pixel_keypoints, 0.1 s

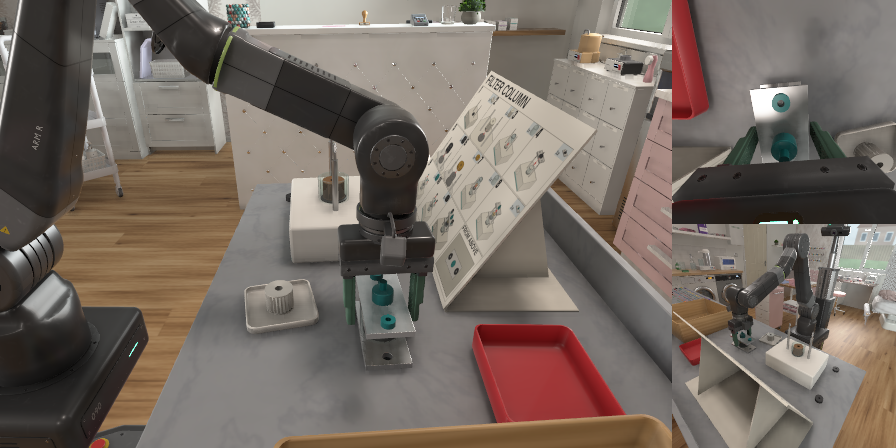R 60 115 586, 1 89 46, -100 4 -5, 72. Base. Camera 413, -2 -88 -47

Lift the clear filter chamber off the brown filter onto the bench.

R548442465579570469508574468 B500500500
